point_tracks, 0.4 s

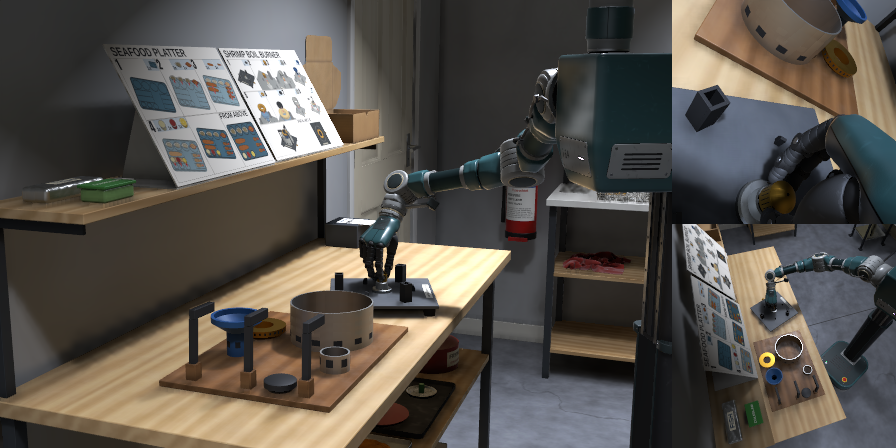R 112 121 2022, 0 98 19, -59 15 -79, 19, tips 15 30 124, 23 64 125, 6 64 125, -10 40 64, -21 39 58. Base. Camera 1390, 0 -98 -19
0: (382.2, 224.3, 1.999)
1: (385.9, 271.6, 2.037)
2: (377.1, 274.8, 2.006)
3: (0.015, 0.030, 0.124)
4: (0.023, 0.064, 0.125)
5: (0.006, 0.064, 0.125)
6: (-0.010, 0.040, 0.064)
7: (-0.021, 0.039, 0.058)
base: (0.000, 0.000, 0.000)

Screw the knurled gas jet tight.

0: (382.5, 224.1, 1.996)
1: (386.7, 272.8, 2.021)
2: (377.2, 273.3, 2.016)
3: (0.017, 0.047, 0.119)
4: (0.023, 0.055, 0.123)
5: (0.006, 0.056, 0.122)
6: (-0.010, 0.040, 0.059)
7: (-0.021, 0.039, 0.054)
